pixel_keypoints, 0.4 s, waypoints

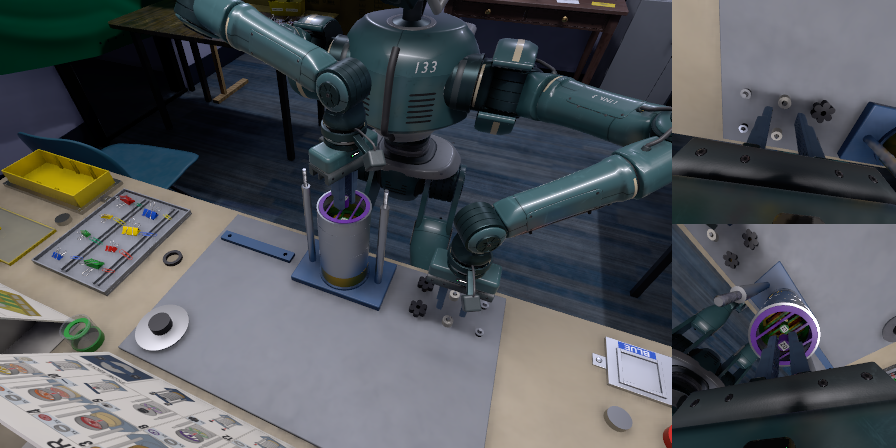R 15 -44 676, 2 71 70, -73 49 -48, 14. L 219 153 714, 2 71 70, -91 -28 30, 32. Base. Camera 672, -2 -71 -70

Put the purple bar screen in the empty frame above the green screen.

R507393528511472520503480530 L628560500 B500500500
